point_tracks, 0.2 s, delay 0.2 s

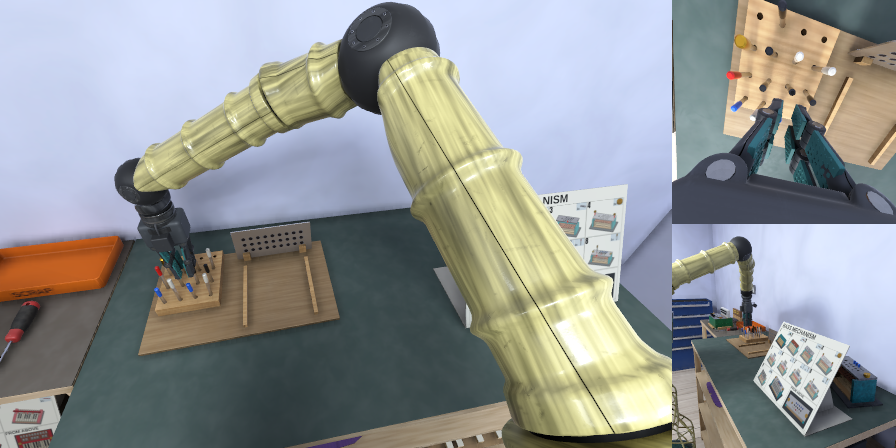R -352 96 741, 2 75 66, 98 -14 14, 15. Base. Head -5 41. Camera 692, 0 -76 -65
0: (164.0, 225.7, 0.662)
1: (175.1, 265.6, 0.738)
2: (191.0, 263.1, 0.743)
base: (0.000, 0.000, 0.000)
head: (-0.091, 0.712)

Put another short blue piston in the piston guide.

0: (165.1, 234.8, 0.671)
1: (176.0, 273.3, 0.748)
2: (191.6, 270.8, 0.753)
